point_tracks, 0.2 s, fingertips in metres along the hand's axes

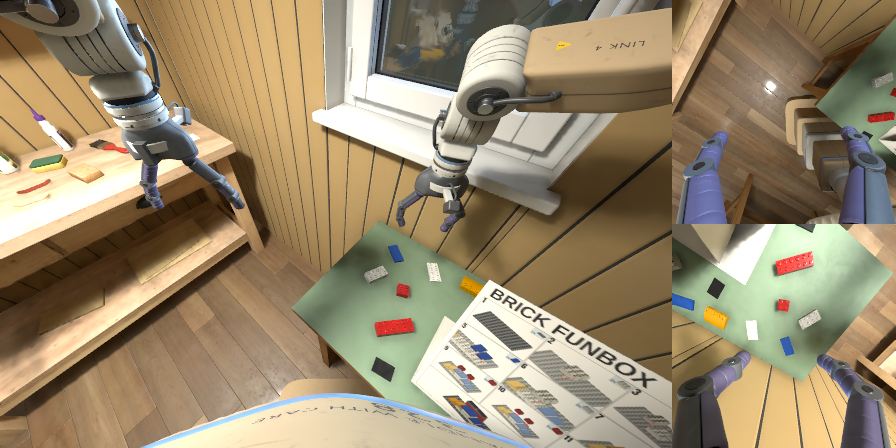R 200 0 511, 0 67 75, -99 -13 11, 77, tips 0 -47 146, 0 47 147. L -254 -39 408, 0 67 74, 100 0 0, 126, tips 0 75 146, 0 -74 147. Base. Head 0 48. Camera 622, 0 -67 -75
0: (441.2, 180.3, 0.421)
1: (444.7, 225.6, 0.505)
2: (400.8, 220.2, 0.516)
3 thumb: (0.000, -0.047, 0.146)
4 index: (0.000, 0.047, 0.147)
10: (156.9, 139.3, 0.319)
11: (236.0, 201.6, 0.408)
12: (155.7, 201.6, 0.408)
13 thumb: (0.000, 0.075, 0.146)
14 index: (0.000, -0.074, 0.147)
base: (0.000, 0.000, 0.000)
head: (-0.002, 0.837)

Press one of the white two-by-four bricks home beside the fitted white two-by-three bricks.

0: (428.5, 192.6, 0.444)
1: (433.6, 232.5, 0.531)
2: (392.1, 230.2, 0.536)
10: (157.1, 139.3, 0.319)
11: (236.0, 201.6, 0.408)
12: (155.8, 201.6, 0.408)
head: (-0.002, 0.839)
